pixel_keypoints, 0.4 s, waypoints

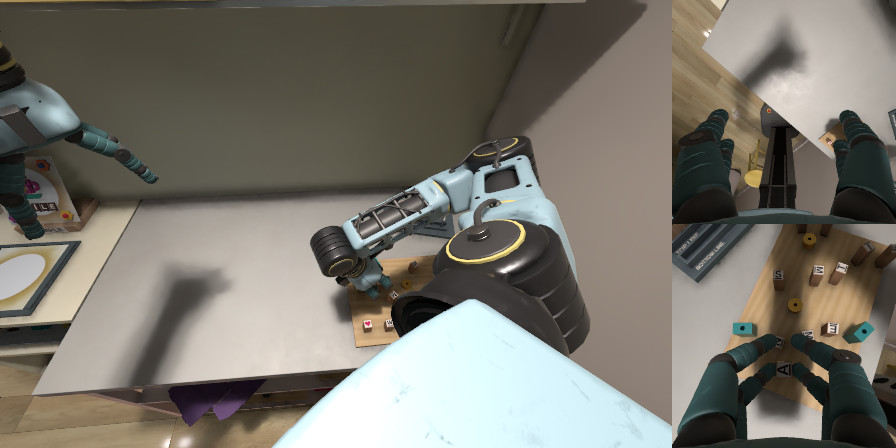R 97 130 634, 46 38 80, 47 67 -58, 13, tips 19 -15 131, 19 15 131, -19 16 131, -19 -16 132. L -318 -41 344, 0 65 76, 68 -56 48, 112, tips 19 66 131, 19 -66 131, -19 -66 131, -19 66 131. Base. Camera 1459, 0 -65 -76

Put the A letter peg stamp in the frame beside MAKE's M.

R554492607560522585564538586t500500500i500499500m500498499r500504498 L168313499307417500193494500 B500500500
